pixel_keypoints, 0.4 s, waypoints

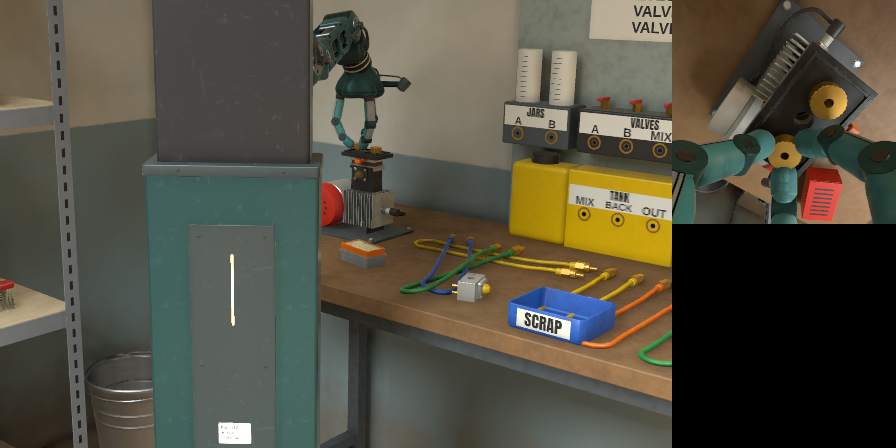R 48 -172 1990, -1 97 24, -56 19 -80, 17, tips 0 -16 152, 15 9 152, -14 8 152. Base. Camera 505, 1 -97 -24

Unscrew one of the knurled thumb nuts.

R523289500529374499514377501t500498500i501501500m499501500 B500500500
